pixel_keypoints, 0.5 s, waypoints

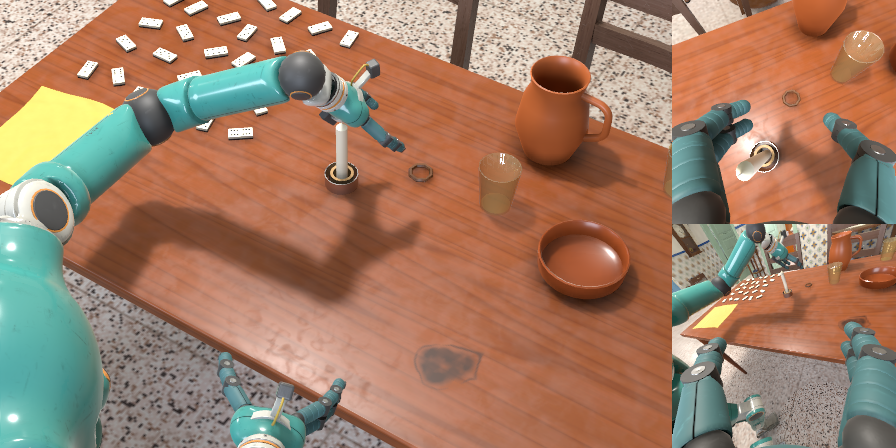R -70 197 1426, 10 -46 88, 96 29 5, 126, tips 0 -75 146, 12 74 147, -12 74 147. L 76 -166 1887, 54 25 80, 49 68 -55, 80, tips 0 54 146, 12 -44 145, -12 -43 145. Camera 1427, -1 -68 -74

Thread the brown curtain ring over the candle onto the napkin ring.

R430817500 L550297510594367510578320504t500485491i500510488m500509489
